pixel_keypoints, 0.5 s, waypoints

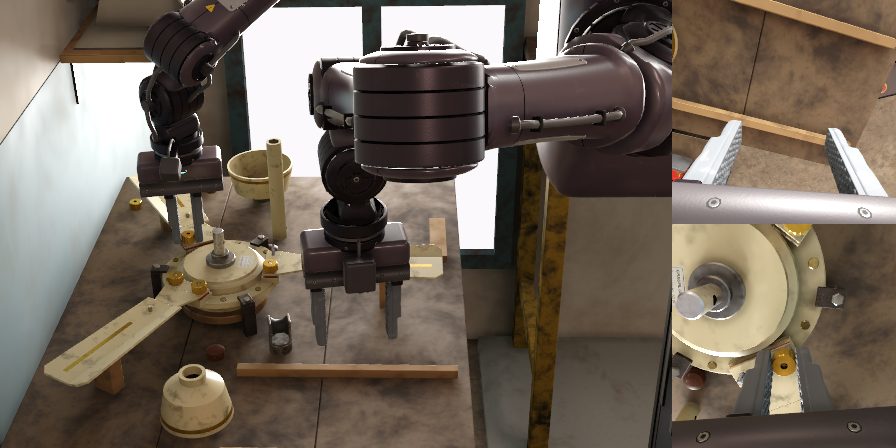R -206 12 1544, 4 86 50, -99 9 -8, 19. L 23 116 1226, 3 86 51, 99 -9 9, 67. Base. Camera 861, -3 -86 -50

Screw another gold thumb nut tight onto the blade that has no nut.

R344397500358517493347505508 L517516500558649500480660500 B500500500
